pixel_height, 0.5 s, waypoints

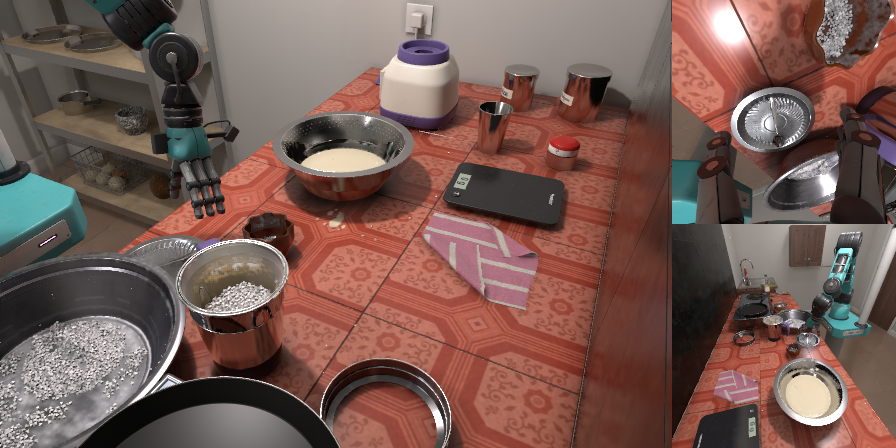R -252 458 687, -3 96 -29, 68 -20 -71, 106, tips 0 -64 122, 19 62 123, 0 63 123, -19 63 123. Camera 571, -1 60 80, 100 2 0

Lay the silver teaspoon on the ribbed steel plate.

R204192127514525486498t500505501i500498501m500496501r500497501
